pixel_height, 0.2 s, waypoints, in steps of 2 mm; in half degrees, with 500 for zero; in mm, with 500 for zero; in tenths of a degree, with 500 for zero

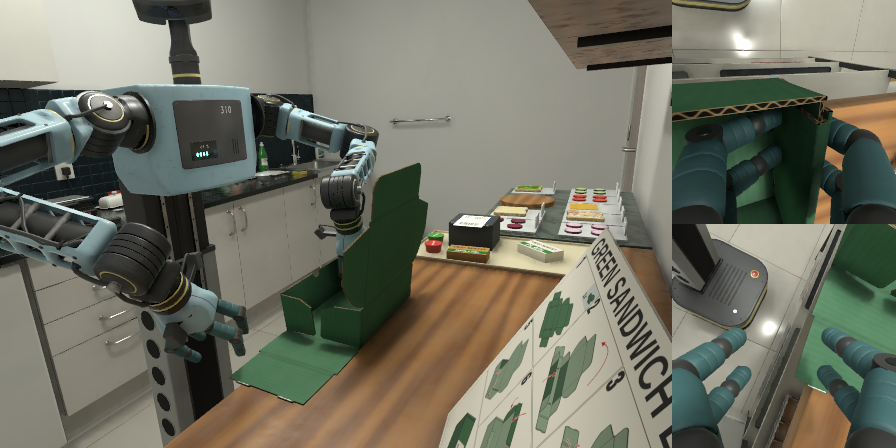R -207 335 587, 21 83 52, 98 -17 -13, 59, tips 19 -38 131, 19 38 131, -19 38 131, -19 -38 131. L 39 355 882, 17 94 29, 48 -33 81, 3, tips 18 11 128, 19 -8 126, -19 -8 126, -19 11 129. Base. Camera 1247, -2 25 97, 100 6 0

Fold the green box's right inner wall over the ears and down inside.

R196365438520533504501t500500500i500500500m500500500r500500500 L361275445500500500497t500477487i500525485m500524486r500464472 B500500500
